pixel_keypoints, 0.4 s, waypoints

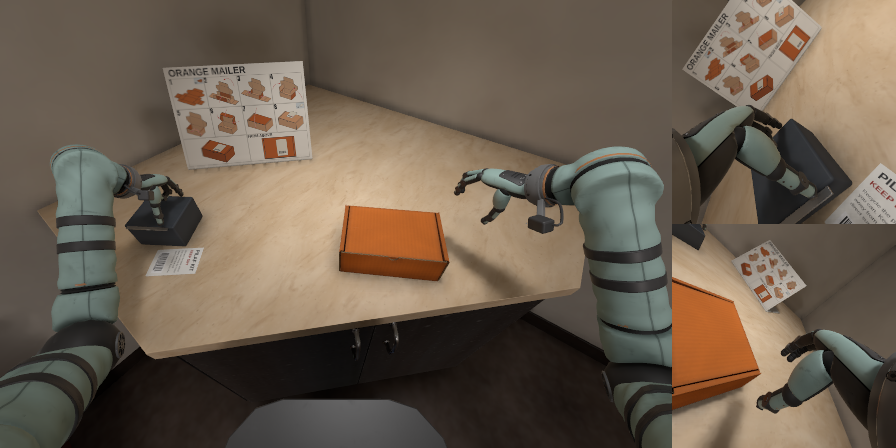R 273 -39 519, -13 48 87, -48 -79 37, 63, tips 12 1 105, 17 77 105, 3 77 105. L -400 -43 629, 1 67 74, -6 74 -67, 61, tips 12 11 103, 13 -89 104, 5 -37 62. Base. Head 0 45. Camera 533, 0 -67 -74

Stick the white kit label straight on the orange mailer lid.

R678407499649494499621446499t500500500i499500501m501500500 L307411499325494489344452509t499520487i504480486m498433532 B500500500
